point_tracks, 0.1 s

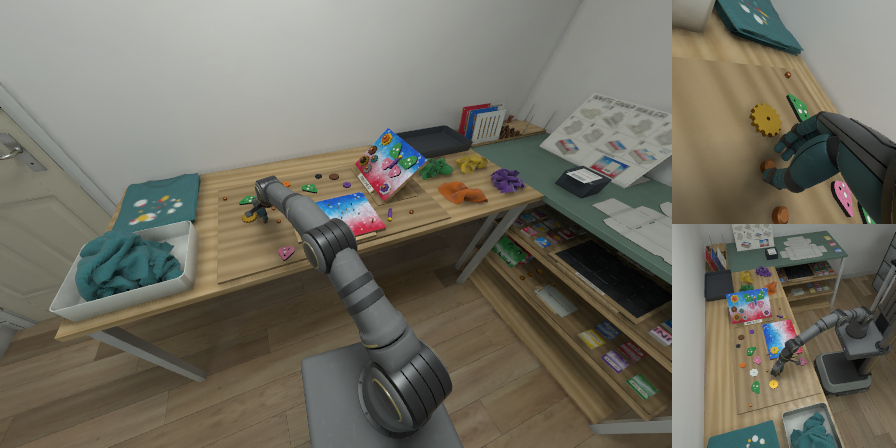R -270 -26 834, 0 69 72, -62 -57 54, 22, tips 13 22 105, 18 57 106, 3 56 106. Base. Camera 622, 0 -69 -72
0: (254.3, 190.2, 0.747)
1: (265.1, 219.1, 0.822)
2: (260.1, 212.9, 0.845)
3: (0.013, 0.022, 0.105)
4: (0.018, 0.057, 0.106)
5: (0.003, 0.056, 0.106)
base: (0.000, 0.000, 0.000)

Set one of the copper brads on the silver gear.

0: (255.2, 192.7, 0.755)
1: (265.8, 221.1, 0.830)
2: (260.8, 215.0, 0.853)
3: (0.013, 0.022, 0.104)
4: (0.018, 0.057, 0.105)
